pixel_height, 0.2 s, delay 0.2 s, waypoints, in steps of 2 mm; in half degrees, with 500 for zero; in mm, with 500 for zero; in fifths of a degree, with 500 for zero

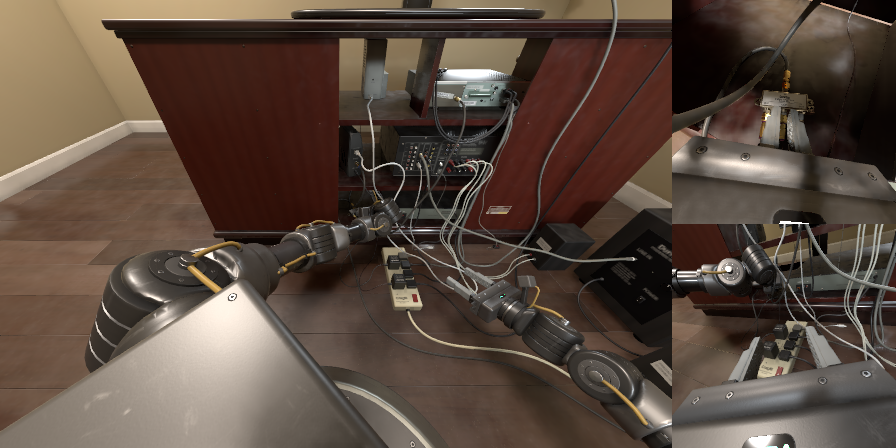R 344 520 368, -43 24 87, 90 0 44, 60. L 104 597 747, -36 61 71, 93 14 35, 11. Head 45 41. Camera 617, 0 66 75, 100 0 0

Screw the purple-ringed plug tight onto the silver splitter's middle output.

R459276048 L360212010496500511491 E501500
